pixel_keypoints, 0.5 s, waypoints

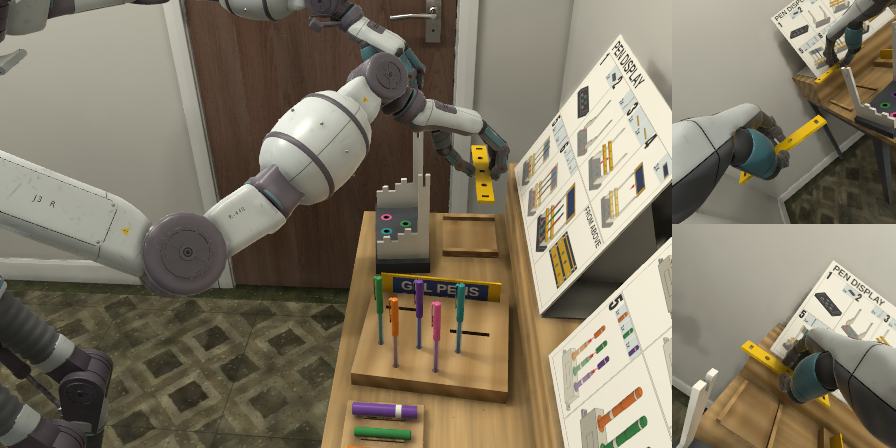R 241 -96 1231, 27 80 53, 96 -20 -18, 21, tips 27 67 146, 30 110 154, 6 108 154. L 121 -299 1497, 18 84 52, -93 -3 36, 21, tips 26 -67 146, 30 -109 154, 6 -107 155. Base. Camera 769, -6 -83 -56

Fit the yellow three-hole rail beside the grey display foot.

R582265459588360461603354463t500511494i500493500m501493499 L545224500547301498558301502t499488494i500507500m501507499 B500500500
